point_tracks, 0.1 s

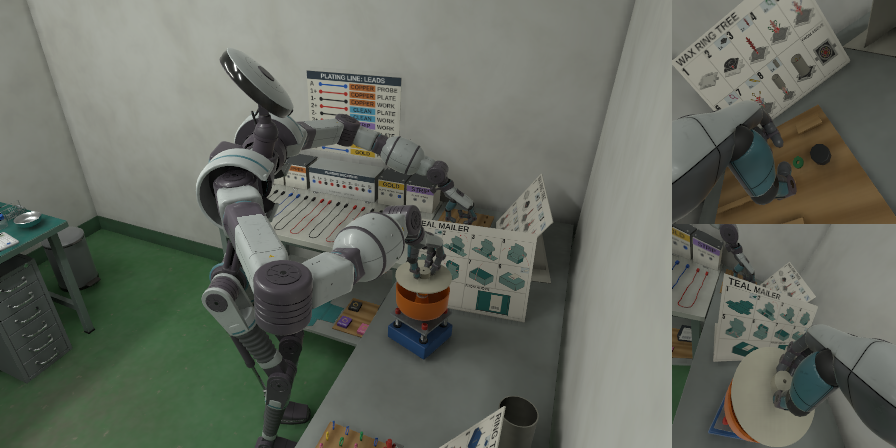R 264 139 1431, 4 87 50, 83 -31 47, 29, tips 21 32 153, 34 82 154, 9 82 154. L 545 -2 2097, 4 86 51, -93 -15 33, 15, tips 24 -33 133, 26 -83 135, 9 -54 93. Base. Camera 1127, -3 -86 -51
0: (425.1, 235.0, 1.371)
1: (416.6, 271.9, 1.420)
2: (428.8, 266.2, 1.443)
3: (0.021, 0.032, 0.153)
4: (0.034, 0.082, 0.154)
5: (0.009, 0.082, 0.154)
10: (461.2, 198.3, 2.036)
11: (454.5, 221.9, 2.103)
12: (462.7, 223.1, 2.091)
13: (0.024, -0.033, 0.133)
14: (0.026, -0.083, 0.135)
15: (0.009, -0.054, 0.093)
base: (0.000, 0.000, 0.000)

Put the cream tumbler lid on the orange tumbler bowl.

0: (424.9, 236.7, 1.374)
1: (418.3, 272.6, 1.426)
2: (426.8, 268.6, 1.443)
3: (0.024, 0.055, 0.147)
4: (0.033, 0.071, 0.151)
5: (0.008, 0.072, 0.151)
